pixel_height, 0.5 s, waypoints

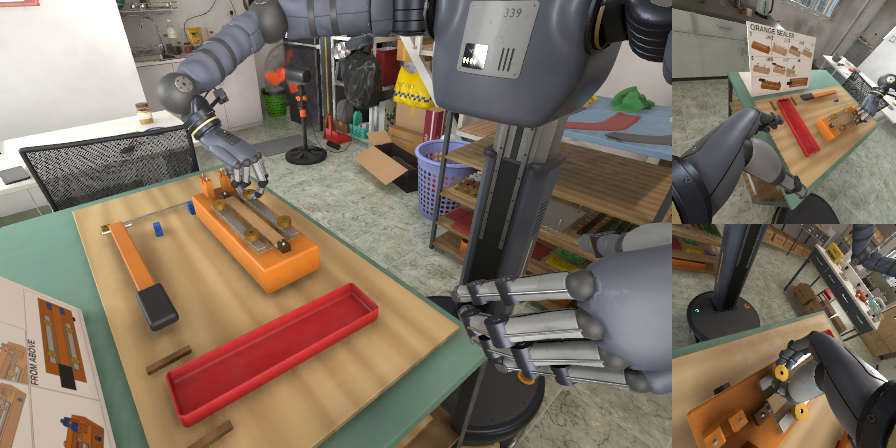R -194 343 671, 0 100 -1, 95 0 -32, 19, tips 16 30 124, 24 63 124, 6 64 125, -10 43 56, -22 42 51. L 147 185 214, -19 57 80, 92 -18 34, 96, tips 15 12 123, 21 -106 124, 4 -106 125, -13 -107 122, -28 -104 102. Base. Camera 441, -2 54 84, 100 3 0

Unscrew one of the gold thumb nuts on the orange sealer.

R248190098501482499486t498511497i499497499m501495498r500500500l500500500 L533270256500500500500 B500500500
